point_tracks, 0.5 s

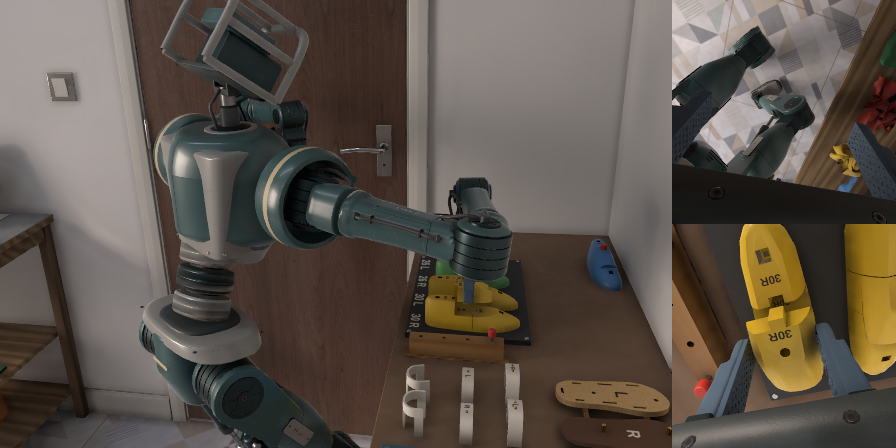R 272 135 1358, 4 93 36, 23 -36 91, 50. L -95 -53 1580, 5 93 36, 99 0 -13, 110. Base. Camera 716, -4 -93 -36
0: (469.8, 234.9, 1.315)
1: (467.4, 297.2, 1.326)
2: (468.9, 281.8, 1.389)
10: (291.4, 151.7, 1.537)
11: (322.1, 200.6, 1.572)
12: (268.2, 201.0, 1.588)
base: (0.000, 0.000, 0.000)

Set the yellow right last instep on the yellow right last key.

0: (468.0, 240.4, 1.321)
1: (465.8, 301.0, 1.338)
2: (467.1, 288.3, 1.389)
10: (291.4, 151.6, 1.537)
11: (322.2, 200.5, 1.572)
12: (268.2, 200.8, 1.588)
